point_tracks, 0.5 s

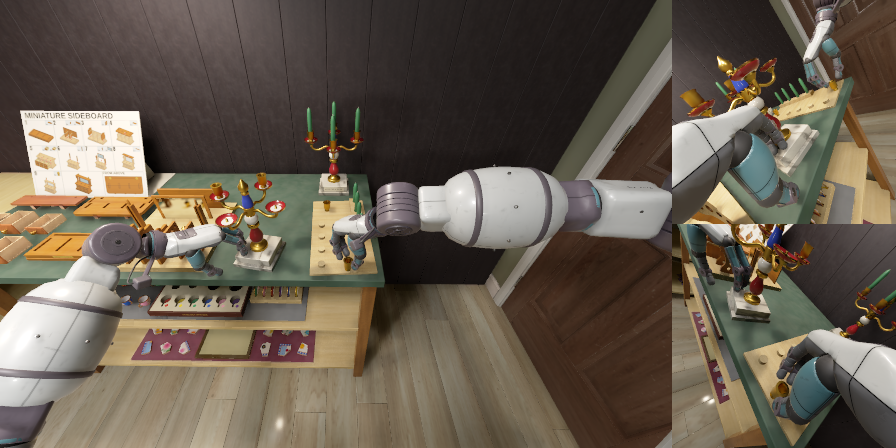R 35 93 682, 1 77 63, -58 -52 63, 31, tips 21 32 153, 34 83 155, 9 84 155. L -294 99 693, 25 56 79, -68 68 -26, 61, tips 22 -17 153, 30 -99 155, 6 -99 154. Base. Head -24 40. Camera 559, 0 -77 -64
0: (349.2, 223.0, 0.605)
1: (353.7, 262.9, 0.665)
2: (342.3, 251.6, 0.698)
3: (0.021, 0.032, 0.153)
4: (0.034, 0.083, 0.155)
5: (0.009, 0.084, 0.155)
10: (198.6, 236.5, 0.598)
11: (216.5, 269.6, 0.682)
12: (239.9, 248.5, 0.703)
13: (0.022, -0.017, 0.153)
14: (0.030, -0.099, 0.155)
15: (0.006, -0.099, 0.154)
base: (0.000, 0.000, 0.000)
head: (-0.422, 0.690)

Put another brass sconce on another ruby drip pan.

0: (348.5, 227.3, 0.617)
1: (352.8, 266.0, 0.677)
2: (342.0, 255.1, 0.708)
4: (0.034, 0.081, 0.155)
5: (0.009, 0.081, 0.155)
10: (202.4, 239.8, 0.610)
11: (218.5, 272.9, 0.691)
12: (241.0, 253.5, 0.714)
15: (0.007, -0.091, 0.155)
